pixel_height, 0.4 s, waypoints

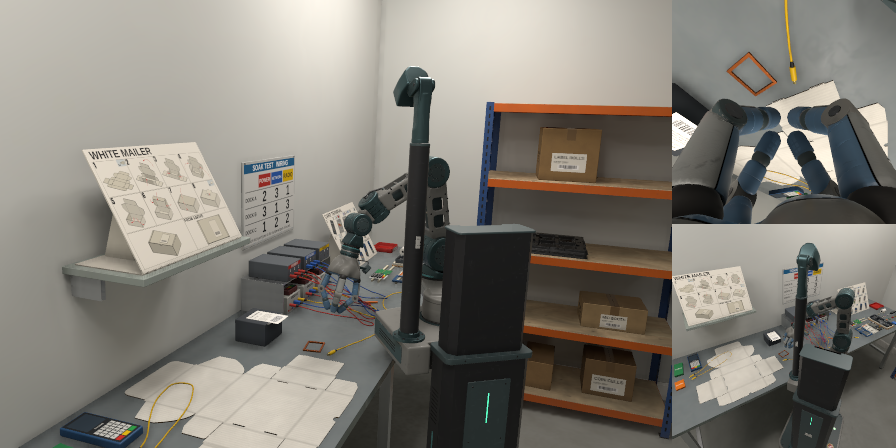R 12 584 1626, -25 94 -22, -2 -23 -97, 18, tips 0 -18 158, 18 0 158, 0 18 158, -19 0 157. Base. Camera 731, 1 20 98, 100 -3 0

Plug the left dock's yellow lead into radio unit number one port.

R334329077501480498501t500500500i500500500m500501500r500500500 B500500500
